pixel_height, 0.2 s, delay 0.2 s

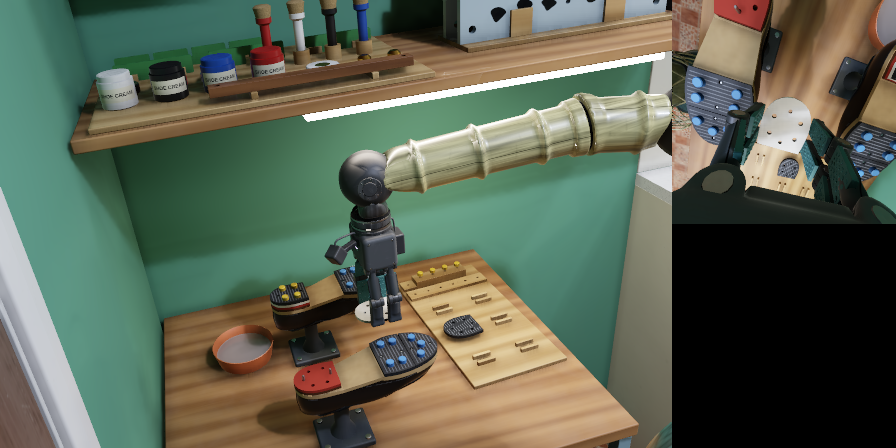R 12 613 866, 1 100 0, -28 0 96, 59. Base. Camera 792, -5 46 88, 100 10 0

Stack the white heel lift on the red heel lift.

R331322190500501500496 B500500500
